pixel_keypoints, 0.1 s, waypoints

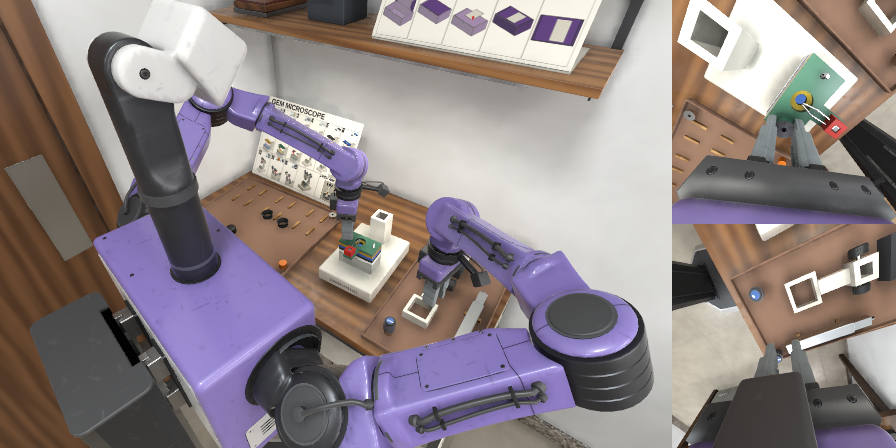R 211 153 813, 0 77 64, 72 -45 53, 22. L 33 19 1024, 1 77 64, -14 64 -76, 23. Base. Camera 812, 0 -77 -64

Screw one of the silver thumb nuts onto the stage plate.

R607545500 L512457500514521494510501505 B500500499
